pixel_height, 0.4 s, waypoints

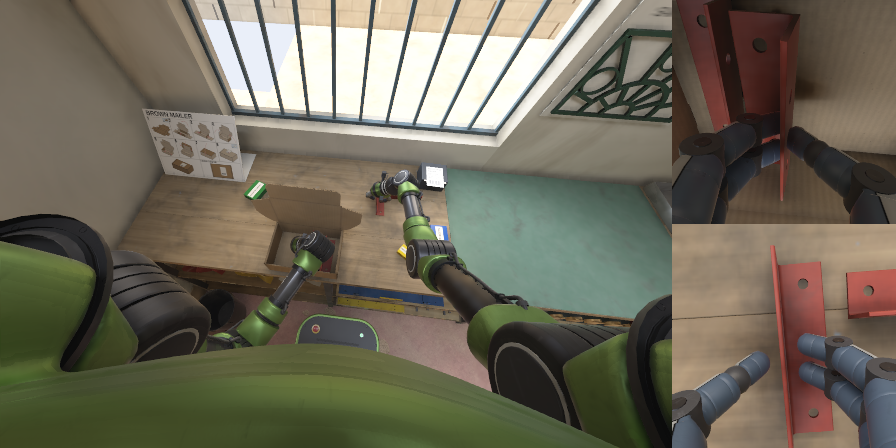R 192 862 591, 3 95 32, 100 -1 -9, 20, tips 0 -19 145, 12 18 147, -12 18 147. L -100 829 329, 9 95 30, -98 4 18, 0, tips 0 9 145, 12 -5 146, -12 -5 147. Base. Camera 900, 0 88 47, 100 0 0

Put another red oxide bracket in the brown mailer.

R376198032500500500485t500508500i500492500m500491500 L312251035500500500500t500480490i500522487m500524486 B500500500
